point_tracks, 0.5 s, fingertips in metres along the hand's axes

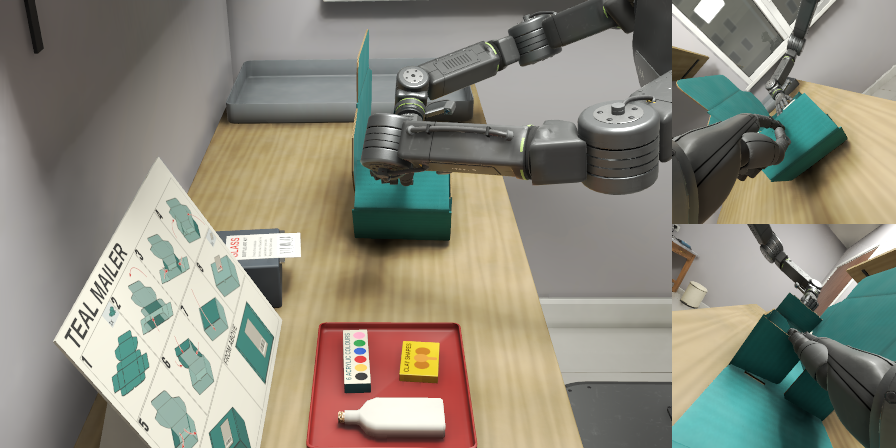R 153 -103 1693, 3 100 -1, -21 -1 -98, 23, tips 42 88 63, 22 120 81, 3 127 88, -15 122 82, -34 103 73. L 98 -46 1360, 5 72 69, -7 69 -72, 0, tips 28 -66 79, 24 -93 102, 5 -34 53, -8 -31 49, -18 -32 46. Camera 719, -3 -89 -46
0: (412.0, 107.4, 1.695)
1: (415.4, 170.2, 1.714)
2: (412.7, 168.7, 1.672)
3 thumb: (0.042, 0.088, 0.063)
4 index: (0.022, 0.120, 0.081)
5 middle: (0.003, 0.127, 0.088)
6 ring: (-0.015, 0.122, 0.082)
7 little: (-0.034, 0.103, 0.073)
10: (398.4, 131.7, 1.277)
11: (398.2, 197.5, 1.353)
12: (398.4, 188.9, 1.367)
13 thumb: (0.028, -0.066, 0.079)
14 index: (0.024, -0.093, 0.102)
15 middle: (0.005, -0.034, 0.053)
16 ring: (-0.008, -0.031, 0.049)
17 little: (-0.018, -0.032, 0.046)

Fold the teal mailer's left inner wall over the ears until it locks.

0: (411.0, 112.0, 1.699)
1: (416.2, 174.3, 1.719)
2: (413.1, 173.1, 1.677)
3 thumb: (0.041, 0.088, 0.064)
4 index: (0.022, 0.120, 0.082)
5 middle: (0.003, 0.129, 0.085)
7 little: (-0.035, 0.100, 0.074)
10: (397.5, 131.7, 1.280)
11: (397.5, 197.5, 1.355)
12: (397.7, 188.9, 1.369)
13 thumb: (0.028, -0.066, 0.080)
14 index: (0.025, -0.094, 0.101)
16 ring: (-0.008, -0.032, 0.049)
17 little: (-0.019, -0.031, 0.046)
